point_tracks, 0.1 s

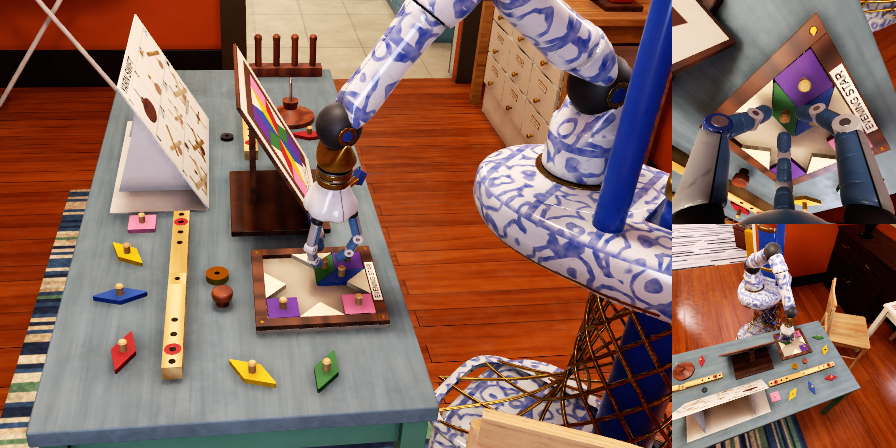R -18 50 1385, -9 81 58, 46 55 -70, 33, tips 0 -25 147, 21 12 147, -21 12 146. Base. Camera 834, 4 -84 -54
0: (330.7, 194.7, 1.315)
1: (318.1, 243.1, 1.403)
2: (331.6, 260.3, 1.366)
3: (0.000, -0.025, 0.147)
4: (0.021, 0.012, 0.147)
5: (-0.021, 0.012, 0.146)
base: (0.000, 0.000, 0.000)

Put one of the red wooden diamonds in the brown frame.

0: (335.2, 175.2, 1.324)
1: (325.4, 224.1, 1.413)
2: (333.5, 241.6, 1.373)
5: (-0.021, 0.012, 0.147)
